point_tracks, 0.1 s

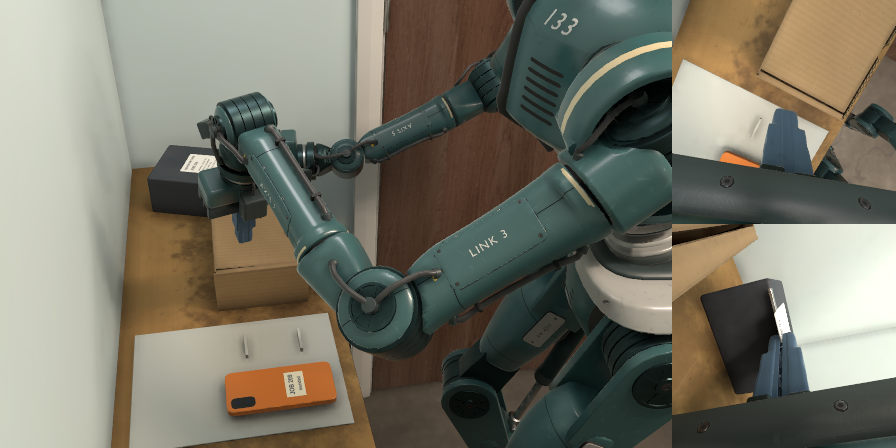R -189 -106 1391, -100 5 2, -5 -81 -58, 0. L -129 11 1082, -10 64 76, 91 -25 33, 0. Base. Camera 1571, 0 -81 -59
0: (296.7, 160.8, 1.389)
1: (230.9, 169.1, 1.397)
2: (229.4, 159.4, 1.385)
10: (243.5, 171.9, 0.990)
11: (249.4, 229.2, 1.085)
12: (235.9, 232.9, 1.078)
base: (0.000, 0.000, 0.000)

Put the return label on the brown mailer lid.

0: (296.8, 161.2, 1.389)
1: (231.0, 169.6, 1.397)
2: (229.5, 159.9, 1.385)
10: (243.3, 172.1, 0.990)
11: (249.4, 229.3, 1.085)
12: (235.7, 233.0, 1.079)
